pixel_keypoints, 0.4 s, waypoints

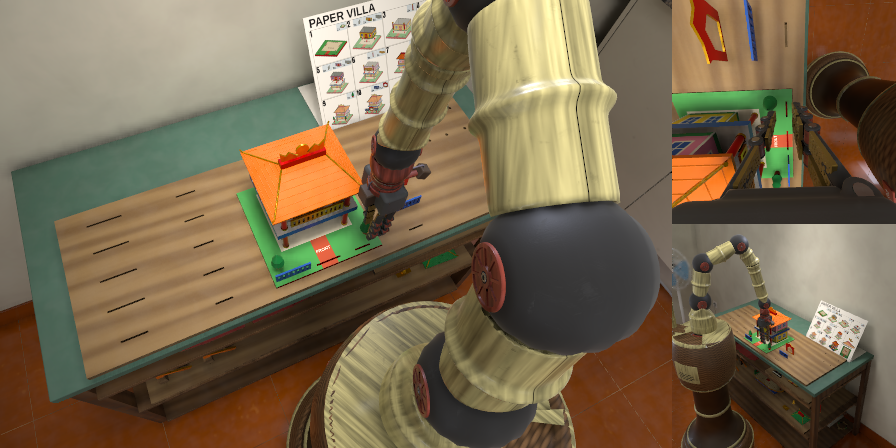R 81 1 995, -7 47 88, 42 81 -40, 26. Base. Camera 984, 6 -47 -88

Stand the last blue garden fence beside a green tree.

R581420562565453556574476557 B500500500
